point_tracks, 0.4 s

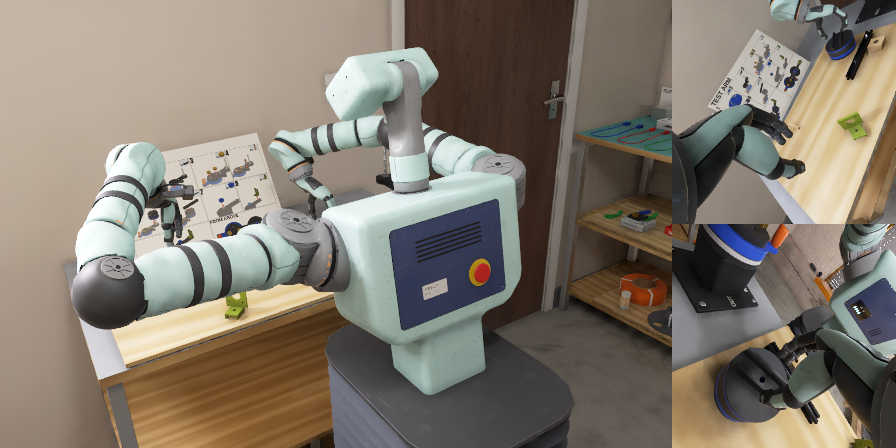R -34 -12 1484, 5 91 41, 75 24 -62, 48, tips 13 9 104, 20 70 105, 6 69 105. L -312 27 1112, 6 91 41, 9 40 -91, 32, tips 12 -17 105, 20 -62 106, 6 -62 105. Base. Camera 692, -5 -91 -41
0: (318.6, 173.7, 1.435)
1: (311.9, 215.3, 1.505)
2: (331.4, 221.4, 1.463)
3: (0.013, 0.009, 0.104)
4: (0.020, 0.070, 0.105)
5: (0.006, 0.069, 0.105)
10: (160.3, 177.7, 1.063)
11: (169.2, 242.9, 1.089)
12: (173.9, 231.2, 1.136)
13: (0.012, -0.017, 0.105)
14: (0.020, -0.062, 0.106)
15: (0.006, -0.062, 0.105)
base: (0.000, 0.000, 0.000)

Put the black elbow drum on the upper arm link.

0: (319.3, 182.5, 1.445)
1: (312.6, 223.4, 1.515)
2: (331.9, 229.7, 1.473)
3: (0.013, 0.010, 0.104)
10: (160.5, 177.6, 1.064)
11: (169.4, 242.9, 1.089)
12: (174.0, 231.1, 1.137)
13: (0.012, -0.016, 0.105)
15: (0.005, -0.062, 0.105)
